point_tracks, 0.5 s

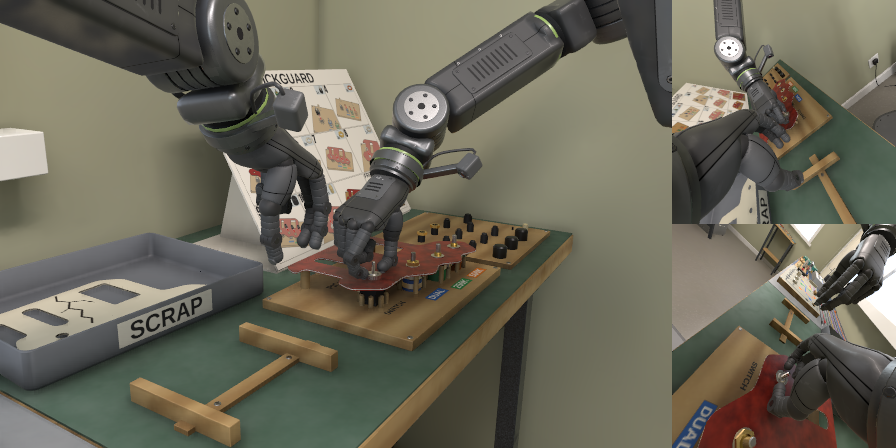R 41 61 695, -4 97 22, -65 14 -75, 12, tips 14 22 90, 14 57 91, 5 36 62, -8 34 55, -18 33 50. L -39 18 556, -1 97 26, -52 22 -82, 40, tips 13 -13 104, 20 -66 105, 6 -65 105, -8 -34 56, -18 -33 50. Base. Camera 273, 1 -96 -26
0: (376.7, 172.9, 0.668)
1: (378.9, 273.5, 0.707)
2: (362.2, 279.3, 0.683)
3: (0.014, 0.022, 0.090)
4: (0.014, 0.057, 0.091)
5: (0.005, 0.036, 0.062)
6: (-0.008, 0.034, 0.055)
7: (-0.018, 0.033, 0.050)
10: (290.4, 110.4, 0.525)
11: (272.5, 250.9, 0.531)
12: (310.2, 234.9, 0.581)
13: (0.013, -0.013, 0.104)
14: (0.020, -0.066, 0.105)
15: (0.006, -0.065, 0.105)
16: (-0.008, -0.034, 0.056)
17: (-0.018, -0.033, 0.050)
base: (0.000, 0.000, 0.000)

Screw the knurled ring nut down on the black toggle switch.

0: (371.0, 173.2, 0.668)
1: (368.4, 274.6, 0.704)
2: (371.3, 281.1, 0.678)
3: (0.014, 0.027, 0.089)
4: (0.014, 0.053, 0.090)
5: (0.005, 0.036, 0.061)
6: (-0.009, 0.033, 0.054)
7: (-0.018, 0.033, 0.049)
10: (289.2, 110.9, 0.524)
11: (271.5, 251.4, 0.531)
12: (309.1, 235.4, 0.580)
14: (0.020, -0.065, 0.105)
15: (0.005, -0.066, 0.105)
16: (-0.009, -0.034, 0.056)
17: (-0.017, -0.033, 0.050)
